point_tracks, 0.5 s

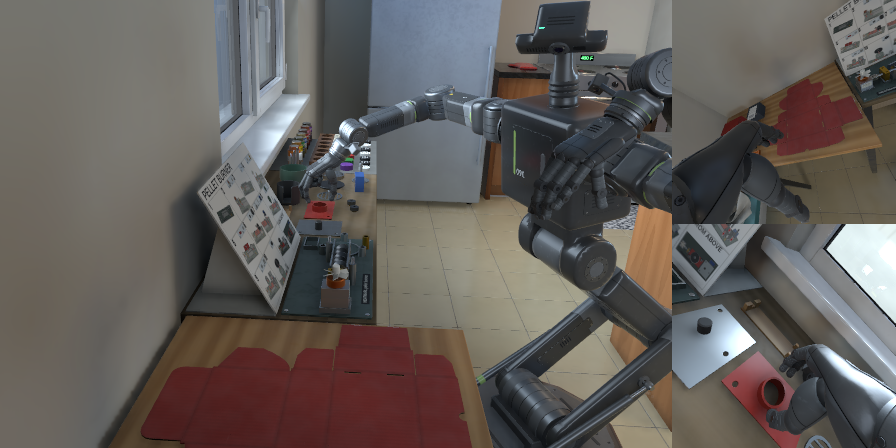R -50 -80 1831, -2 93 36, -98 6 -19, 57, tips 15 11 124, 23 83 125, 6 82 125, -10 40 66, -21 39 60. L 358 -30 917, -2 93 36, 96 -8 27, 96, tips 15 12 123, 21 -106 124, 4 -106 125, -13 -107 122, -28 -104 102. Base. Camera 630, 2 -93 -36
0: (319.0, 158.6, 1.788)
1: (331.0, 196.1, 1.838)
2: (306.3, 197.4, 1.823)
3: (0.015, 0.011, 0.124)
4: (0.023, 0.083, 0.125)
5: (0.006, 0.082, 0.125)
6: (-0.010, 0.040, 0.066)
7: (-0.021, 0.039, 0.060)
10: (581.7, 126.3, 0.874)
11: (600.0, 201.0, 0.933)
12: (535.5, 206.6, 0.902)
13: (0.015, 0.012, 0.123)
14: (0.021, -0.106, 0.124)
15: (0.004, -0.106, 0.125)
16: (-0.013, -0.107, 0.122)
17: (-0.028, -0.104, 0.102)
base: (0.000, 0.000, 0.000)

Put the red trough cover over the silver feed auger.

0: (318.7, 159.1, 1.786)
1: (330.7, 196.6, 1.836)
2: (306.1, 197.8, 1.821)
6: (-0.010, 0.041, 0.066)
7: (-0.021, 0.039, 0.059)
